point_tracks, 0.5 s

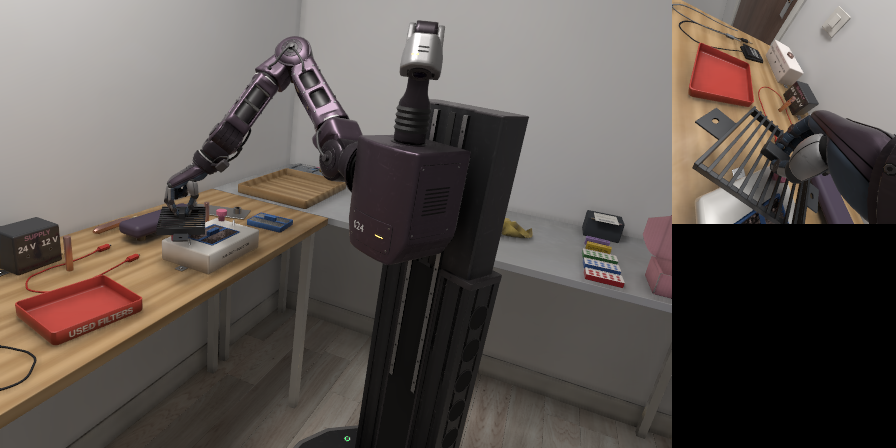R -364 -31 1125, -10 93 34, -97 -1 -26, 9, tips 13 29 104, 20 50 106, 5 51 105, -8 34 49, -18 33 44. Base. Camera 543, 11 -93 -34
0: (180.9, 160.5, 1.084)
1: (187.9, 210.1, 1.129)
2: (175.1, 209.9, 1.122)
3: (0.013, 0.029, 0.104)
4: (0.020, 0.050, 0.106)
5: (0.005, 0.051, 0.105)
6: (-0.008, 0.034, 0.049)
7: (-0.018, 0.033, 0.044)
base: (0.000, 0.000, 0.000)

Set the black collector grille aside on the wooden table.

0: (151.8, 188.4, 1.024)
1: (157.9, 238.9, 1.071)
2: (149.0, 240.5, 1.058)
3: (0.015, 0.046, 0.098)
4: (0.018, 0.040, 0.102)
5: (0.005, 0.042, 0.101)
6: (-0.008, 0.035, 0.047)
7: (-0.018, 0.035, 0.043)
